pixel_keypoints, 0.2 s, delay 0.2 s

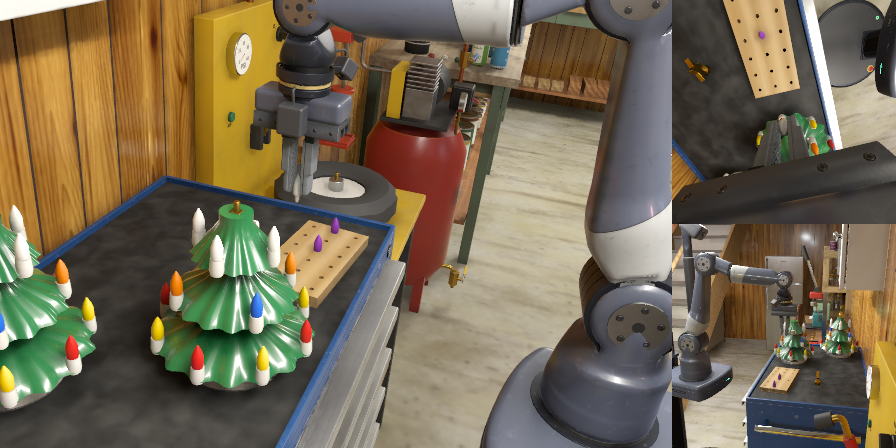R -49 -54 835, -9 88 46, 94 23 -25, 12. Base. Camera 529, 9 -88 -46

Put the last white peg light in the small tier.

R426296393411441400433449401 B500500500
